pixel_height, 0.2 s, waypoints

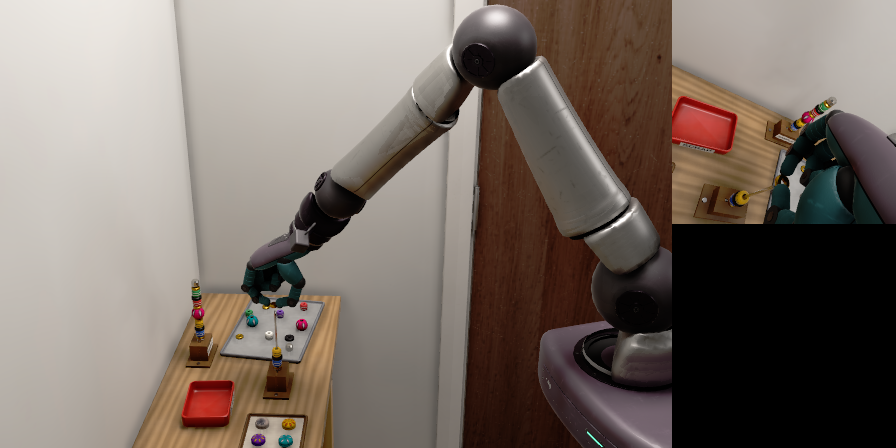R -112 675 1175, 0 100 0, -94 0 33, 3, tips 18 33 107, 19 58 109, 7 44 68, -10 41 61, -21 40 55. Base. Camera 829, -1 41 91, 100 2 0

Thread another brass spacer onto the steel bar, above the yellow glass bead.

R273312143500500501497t500503498i501496498m500500500r500500500l500500500
